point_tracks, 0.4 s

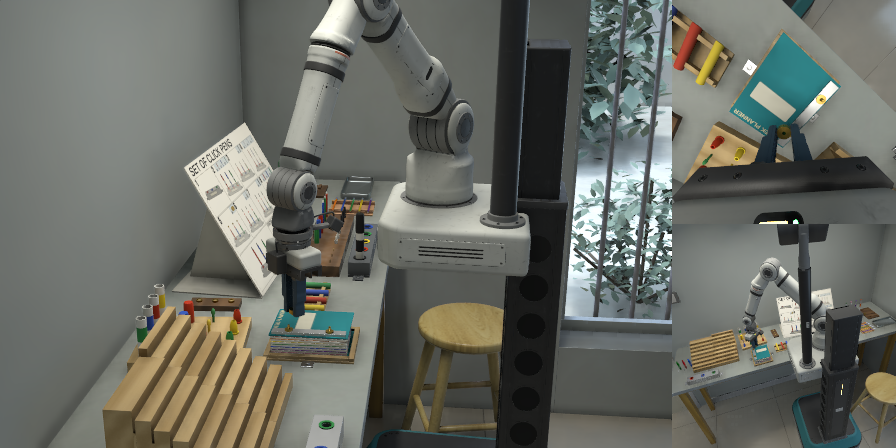R -76 150 1629, 0 95 32, 60 26 -76, 19. Base. Camera 1531, 0 -95 -32
0: (292.0, 243.8, 1.590)
1: (287.2, 302.5, 1.643)
2: (299.3, 309.5, 1.614)
base: (0.000, 0.000, 0.000)

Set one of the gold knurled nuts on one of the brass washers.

0: (291.5, 244.6, 1.587)
1: (287.2, 303.8, 1.639)
2: (298.3, 309.9, 1.613)
